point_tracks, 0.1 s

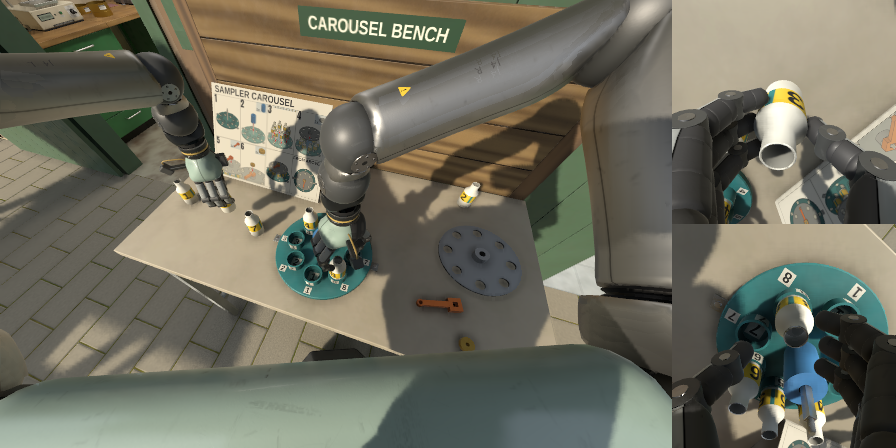R 14 68 519, 1 58 81, -94 28 -19, 55, tips 0 -35 145, 23 34 147, 0 37 147, -23 34 147. L -325 -84 644, 0 58 81, -22 -79 57, 36, tips 0 25 144, 23 -21 146, 0 -28 147, -23 -20 146. Base. Camera 587, 0 -58 -81
0: (341.7, 221.8, 0.422)
1: (355.7, 247.3, 0.526)
2: (325.6, 257.3, 0.512)
3: (0.000, -0.035, 0.145)
4: (0.023, 0.034, 0.147)
5: (0.000, 0.037, 0.147)
6: (-0.023, 0.034, 0.147)
10: (201.8, 160.0, 0.546)
11: (222.5, 187.0, 0.660)
12: (221.3, 201.0, 0.628)
13: (0.000, 0.025, 0.144)
14: (0.023, -0.021, 0.146)
15: (0.000, -0.028, 0.147)
16: (-0.023, -0.020, 0.146)
base: (0.000, 0.000, 0.000)

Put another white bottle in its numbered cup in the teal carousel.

0: (359.8, 203.4, 0.410)
1: (370.6, 233.4, 0.514)
2: (340.3, 243.2, 0.500)
3: (0.000, -0.036, 0.145)
5: (0.000, 0.036, 0.147)
10: (203.3, 149.2, 0.508)
11: (224.7, 182.1, 0.617)
12: (223.8, 192.6, 0.593)
13: (0.000, 0.016, 0.142)
14: (0.023, -0.019, 0.145)
15: (0.000, -0.017, 0.144)
16: (-0.023, -0.018, 0.145)
